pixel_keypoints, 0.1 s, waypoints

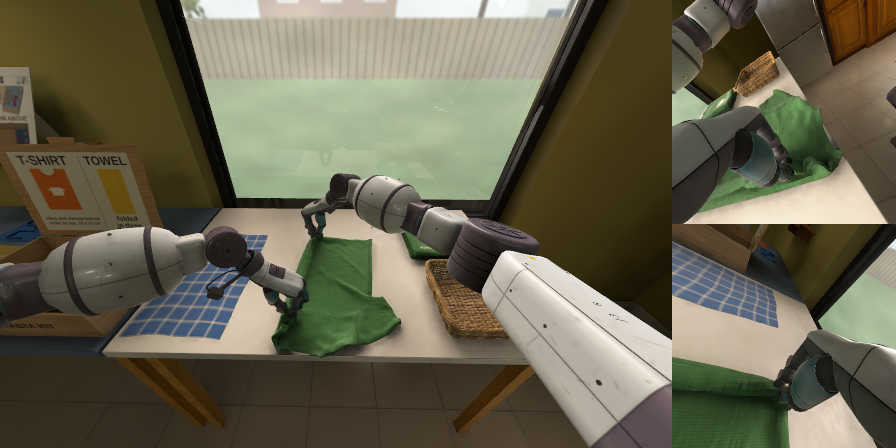R -82 36 888, -1 82 58, -88 -28 38, 0, tips 21 48 154, 31 64 155, 6 61 155. L -127 237 611, 0 82 57, -100 5 -7, 0, tips 16 -46 154, 27 -64 155, 6 -66 155. Base. Head 0 35. Camera 581, 0 -82 -57

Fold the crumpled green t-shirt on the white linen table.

R477473500481513500476511500t503529488i497481491m501491495 L446586509448629508456629508t508468488i502520492m501509495 B499501500 E497500
